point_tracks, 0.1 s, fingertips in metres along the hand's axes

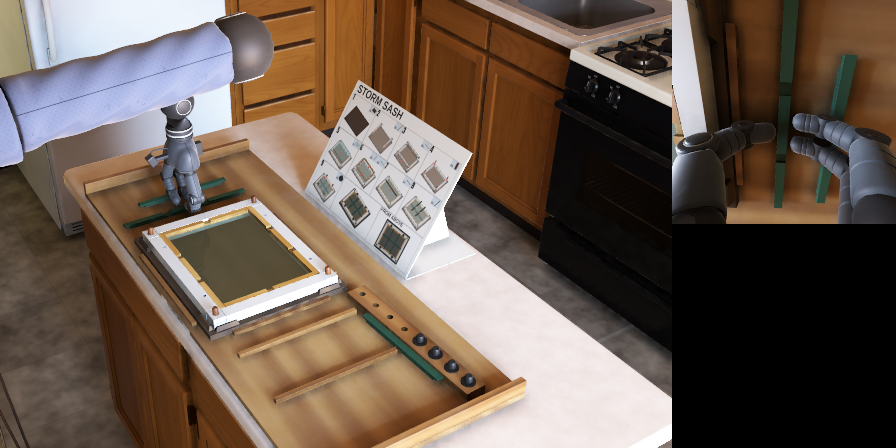R -350 -45 2130, -1 84 54, -54 -46 70, 18, tips 0 -21 159, 15 19 161, -15 19 161. Base. Camera 1150, 1 -84 -54
0: (180.8, 158.4, 2.065)
1: (188.5, 207.2, 2.117)
2: (181.6, 200.0, 2.144)
3 thumb: (0.000, -0.021, 0.159)
4 index: (0.015, 0.019, 0.161)
5 middle: (-0.015, 0.019, 0.161)
base: (0.000, 0.000, 0.000)

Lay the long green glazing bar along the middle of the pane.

0: (181.0, 160.6, 2.068)
1: (188.6, 209.2, 2.120)
2: (181.8, 202.0, 2.147)
3 thumb: (0.000, -0.022, 0.159)
4 index: (0.015, 0.019, 0.160)
